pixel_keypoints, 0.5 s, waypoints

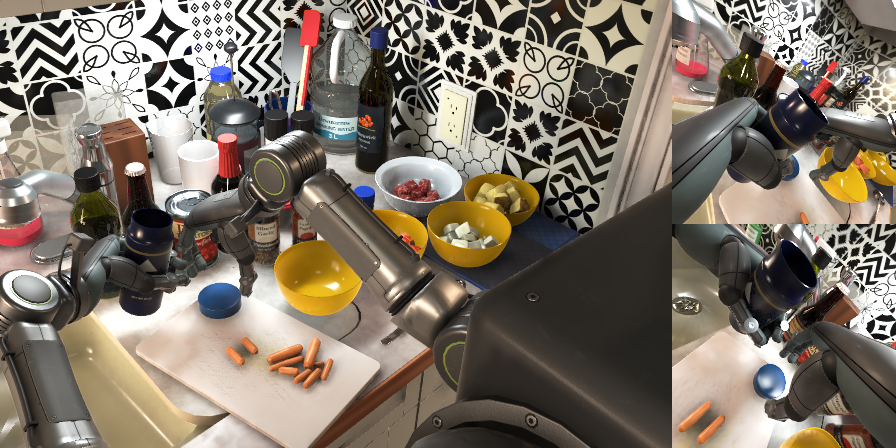R -171 76 1080, -2 81 58, -85 -32 41, 75, tips 18 9 148, 28 102 149, 8 102 149, -12 48 78, -25 46 71. L -223 68 1029, 81 18 56, 42 49 -77, 3, tips 17 -39 145, 26 -65 146, 6 -54 145, -15 -65 143, -33 -93 130. Camera 759, 2 -81 -58

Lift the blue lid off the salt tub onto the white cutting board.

R381448485413568486362536486t500499500i500501500m500501500r500500500l500500500 L257551500344575501340565498t504473490i498514495m500502499r500503499l500500500
